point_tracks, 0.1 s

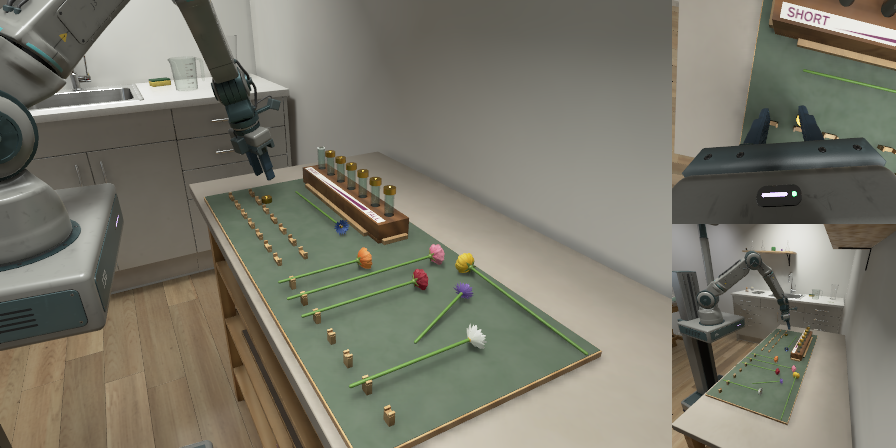R -180 -129 1128, 22 78 59, 69 30 -66, 41. Base. Camera 1273, -2 -90 -44
0: (246.4, 127.9, 1.057)
1: (255.8, 168.5, 1.147)
2: (270.1, 174.0, 1.108)
base: (0.000, 0.000, 0.000)

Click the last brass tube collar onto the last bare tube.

0: (243.9, 133.4, 1.032)
1: (256.4, 174.6, 1.122)
2: (267.6, 181.4, 1.077)
